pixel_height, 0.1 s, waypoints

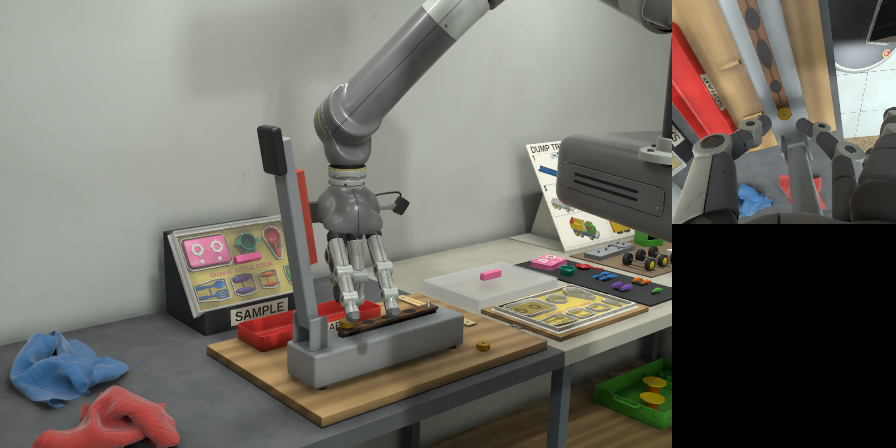R 19 396 1210, 0 100 0, 29 0 -96, 33, tips 0 -29 176, 30 125 157, 0 27 178, -30 125 157. Camera 543, 0 23 97, 100 -1 0

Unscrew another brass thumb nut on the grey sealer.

R346299137501507500501t500500500i500499500m500500501r500499500
